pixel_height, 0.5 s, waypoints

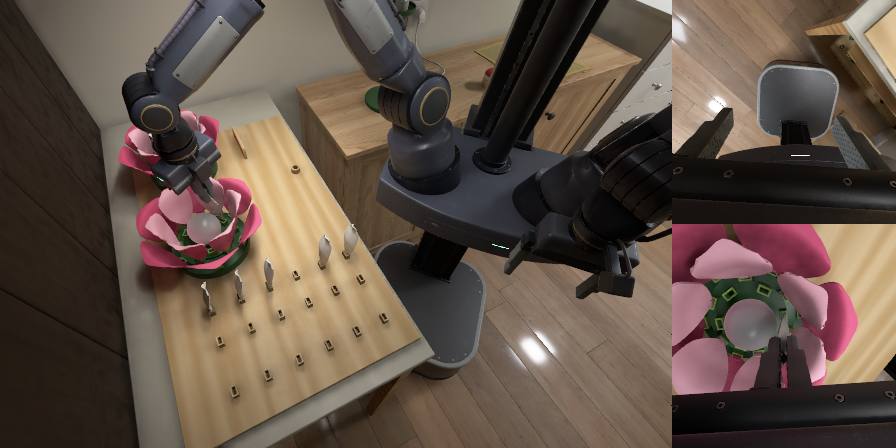R -256 522 458, 6 100 8, 55 -10 83, 5. L 345 480 251, 0 100 0, -92 0 38, 100. Base. Camera 684, 1 80 59, 100 -2 0

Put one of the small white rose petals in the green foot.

R207196153500500500501 L545277203 B500500500
